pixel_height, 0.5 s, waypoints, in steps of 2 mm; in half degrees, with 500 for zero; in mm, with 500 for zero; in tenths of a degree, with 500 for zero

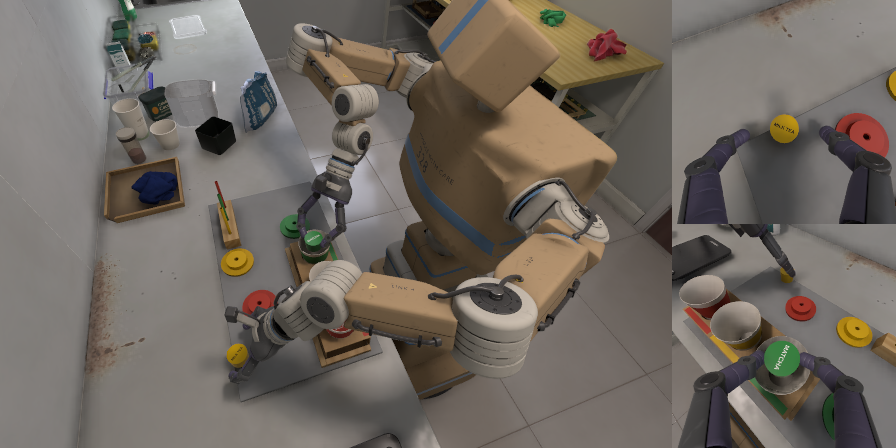R -51 653 503, -36 71 -60, -86 0 52, 35, tips 0 -29 146, 0 23 147. L -183 698 264, -59 81 6, 10 0 99, 81, tips 0 49 146, 0 -48 147. Base. Camera 1614, 0 77 64, 100 0 0

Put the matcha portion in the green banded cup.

R313235481500500500527t500482500i500521500 L238352443500500500460t500480500i500522500 B500500500
